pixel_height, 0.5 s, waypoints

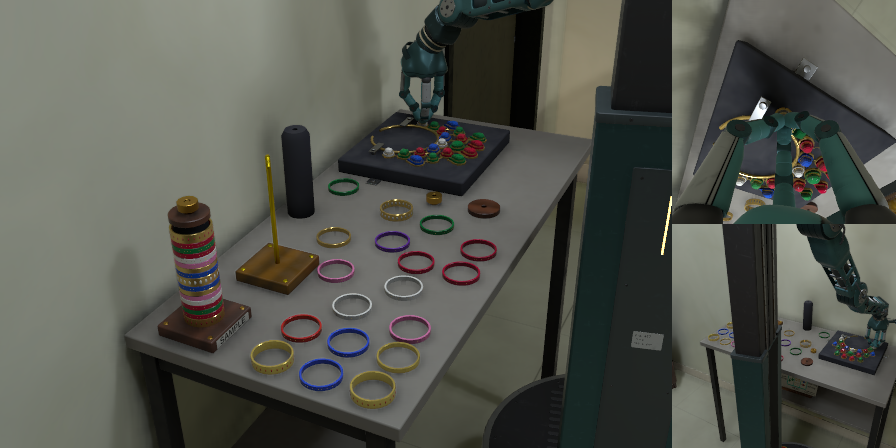R 152 684 1663, -2 100 1, 88 2 -47, 0, tips 0 -7 152, 7 4 153, -8 5 153. Base. Camera 739, -2 49 87, 100 5 0

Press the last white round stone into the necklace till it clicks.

R423093102498500498554t500472501i524514499m478513499 B500500500
